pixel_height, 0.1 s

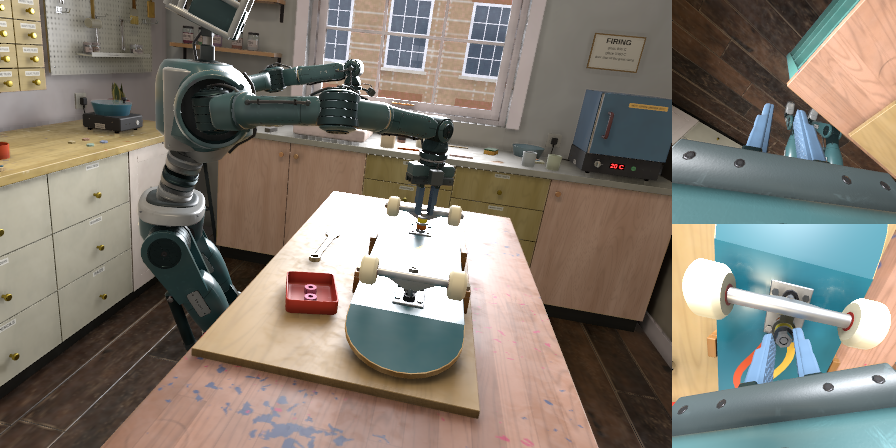R 264 364 1236, 0 100 0, 97 0 23, 23. L 66 259 1834, -1 100 0, 27 0 -96, 26. Base. Camera 492, 3 32 95, 100 -10 0

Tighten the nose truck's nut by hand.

R423209129500445500500 B500500500
